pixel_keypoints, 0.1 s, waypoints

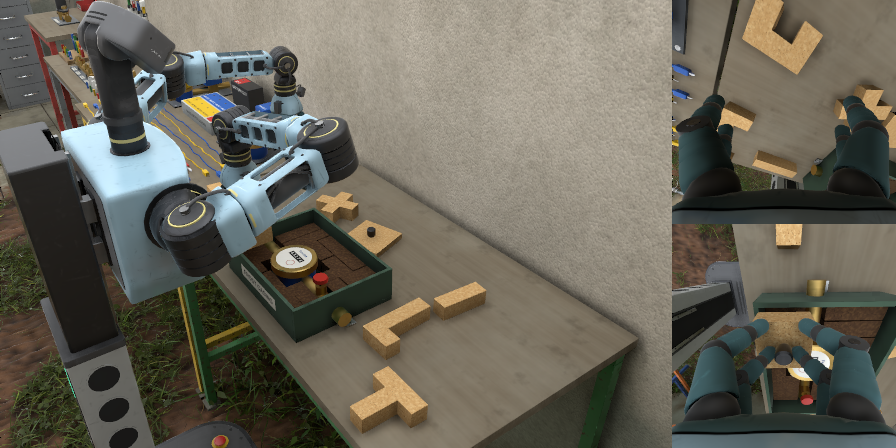R -208 -22 1391, 3 85 53, 84 -31 45, 30, tips 19 -23 131, 19 23 131, -19 16 134, -19 -17 134. L -133 -239 1712, 3 85 53, 87 24 -43, 112, tips 19 69 129, 19 -69 129, -19 -69 130, -19 69 129. Base. Camera 1660, -3 -85 -53

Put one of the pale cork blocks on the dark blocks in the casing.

R401416502402490502418480500t500500500i500500500m500487496r500512496 L449311500472378500433366500t500500500i500500500m500500500r500500500 B499500500
